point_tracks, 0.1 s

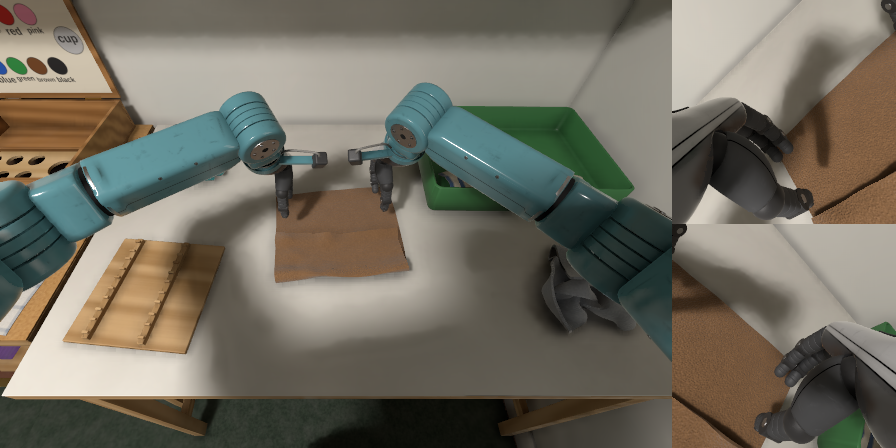R 89 -56 633, 2 76 64, -9 -64 76, 43, tips 15 18 124, 21 76 126, 4 76 126. L -97 -43 623, 2 76 65, 8 65 -76, 43, tips 15 -18 124, 21 -76 126, 4 -76 126. Base. Head 0 52. Camera 519, 0 -62 -78
0: (385.4, 136.8, 0.555)
1: (383.6, 203.9, 0.608)
2: (377.3, 185.4, 0.657)
3: (0.015, 0.018, 0.124)
4: (0.021, 0.076, 0.126)
5: (0.004, 0.076, 0.126)
10: (276.0, 143.2, 0.545)
11: (283.8, 210.7, 0.599)
12: (285.0, 191.1, 0.647)
13: (0.015, -0.018, 0.124)
14: (0.021, -0.076, 0.126)
15: (0.004, -0.076, 0.126)
base: (0.000, 0.000, 0.000)
head: (0.000, 0.901)

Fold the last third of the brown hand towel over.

0: (384.7, 134.7, 0.561)
1: (381.8, 199.0, 0.624)
2: (376.0, 179.1, 0.669)
3: (0.016, 0.018, 0.124)
4: (0.021, 0.075, 0.126)
5: (0.004, 0.075, 0.126)
10: (276.0, 141.0, 0.552)
11: (283.9, 205.8, 0.614)
12: (284.8, 185.1, 0.659)
